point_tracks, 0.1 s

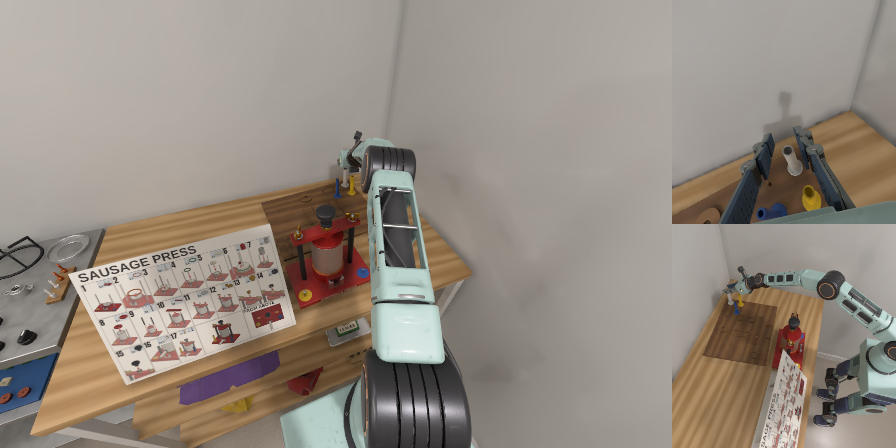R 44 -267 1090, -14 -16 98, 99 -12 12, 37. Base. Camera 709, 0 -71 -70
0: (350.6, 158.3, 0.973)
1: (338.7, 161.4, 1.087)
2: (351.6, 160.3, 1.094)
base: (0.000, 0.000, 0.000)

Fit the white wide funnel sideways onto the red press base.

0: (350.6, 159.5, 0.975)
1: (338.7, 162.5, 1.090)
2: (351.5, 161.3, 1.096)
